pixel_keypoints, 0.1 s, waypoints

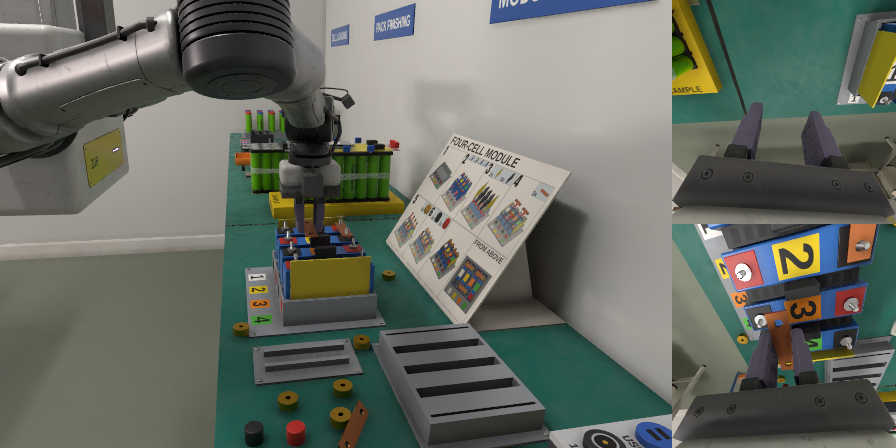R -46 -2 815, -3 95 32, 98 -3 18, 19. L -73 -186 1103, -2 95 32, -6 32 -95, 46. Base. Camera 1164, 2 -95 -32

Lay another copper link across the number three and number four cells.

R513396503502501503519500501 L467297500465381500469375500 B500500500
